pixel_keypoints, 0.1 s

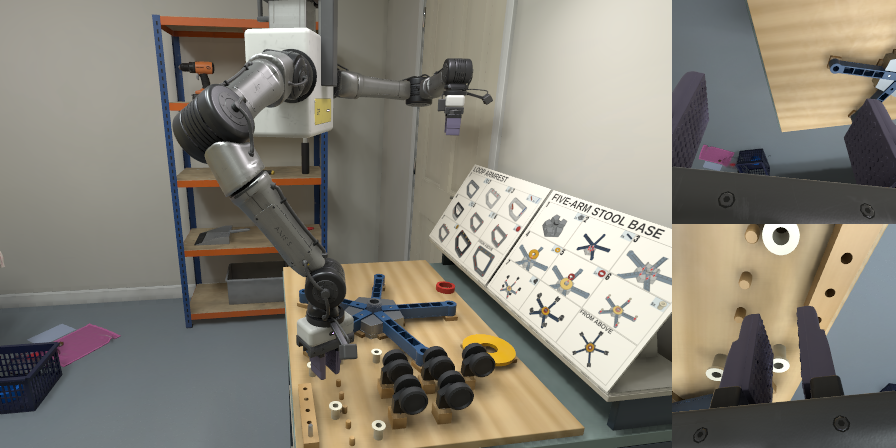R -20 270 789, -1 96 29, -83 16 -54, 20. L 362 -293 1298, -1 96 29, -20 28 -94, 94. Base. Camera 1406, 1 -96 -29

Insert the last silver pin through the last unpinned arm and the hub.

R480647436489730439470743438 L617299500 B500500500
